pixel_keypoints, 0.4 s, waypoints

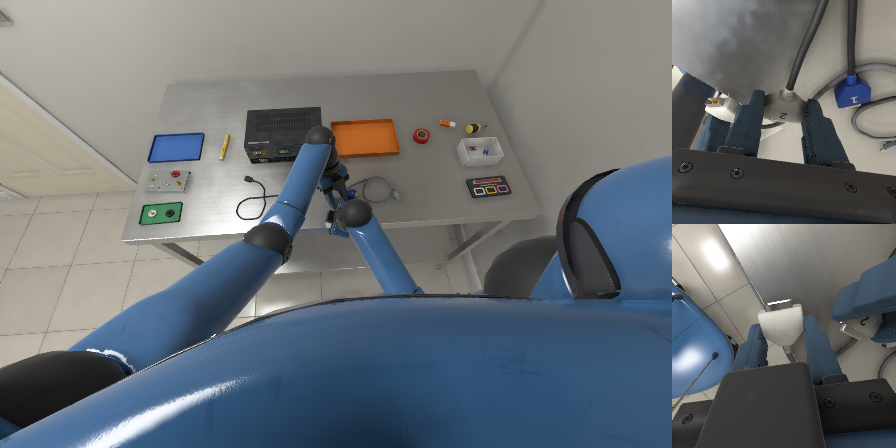R -4 -2 829, -23 9 97, 24 -96 15, 38. L 6 -76 843, 21 64 74, 79 -56 26, 38. Camera 1629, 0 -42 -91

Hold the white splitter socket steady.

R519486505509502507511494503 L494420502508457500497469502
